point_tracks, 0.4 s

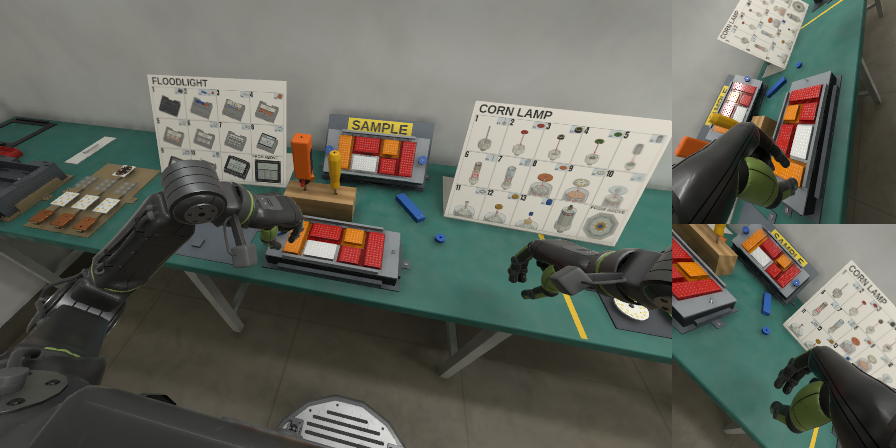R 337 109 462, 0 67 74, -1 -74 67, 16, tips 15 32 124, 23 62 125, 6 63 126, -10 40 66, -22 39 59. L -104 35 522, -10 55 83, -83 42 -37, 6, tips 15 -31 125, 15 -61 125, 6 -43 74, -10 -41 66, -21 -39 60. Base. Head 12 48. Camera 530, 0 -67 -74
0: (567.8, 243.1, 0.373)
1: (527.7, 292.9, 0.450)
2: (517.9, 275.0, 0.474)
3: (0.015, 0.032, 0.124)
4: (0.023, 0.062, 0.125)
5: (0.006, 0.063, 0.126)
6: (-0.010, 0.040, 0.066)
7: (-0.022, 0.039, 0.059)
10: (278.8, 204.1, 0.423)
11: (278.0, 243.1, 0.517)
12: (289.6, 237.5, 0.527)
13: (0.015, -0.031, 0.125)
14: (0.015, -0.061, 0.125)
15: (0.006, -0.043, 0.074)
16: (-0.010, -0.041, 0.066)
17: (-0.021, -0.039, 0.060)
base: (0.000, 0.000, 0.000)
head: (0.210, 0.839)

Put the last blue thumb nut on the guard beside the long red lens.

0: (563.3, 246.9, 0.380)
1: (524.7, 295.4, 0.458)
2: (515.0, 277.5, 0.482)
7: (-0.021, 0.039, 0.059)
10: (279.9, 208.4, 0.430)
11: (279.0, 246.1, 0.524)
12: (290.4, 240.5, 0.534)
